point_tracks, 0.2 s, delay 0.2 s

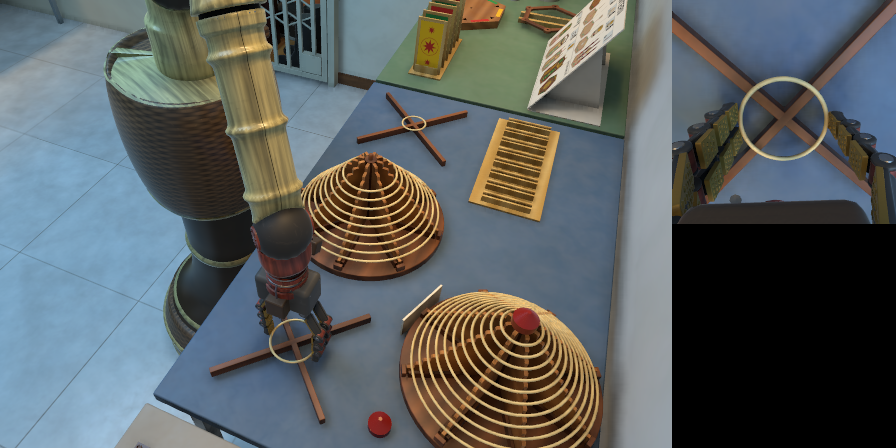R -74 198 900, -1 69 73, -91 -30 28, 88. Base. Camera 825, 0 -68 -73
0: (288.8, 295.8, 0.813)
1: (320.5, 346.5, 0.885)
2: (266.2, 324.5, 0.915)
base: (0.000, 0.000, 0.000)

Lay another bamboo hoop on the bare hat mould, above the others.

0: (290.6, 268.8, 0.783)
1: (321.1, 322.2, 0.857)
2: (269.3, 303.2, 0.883)
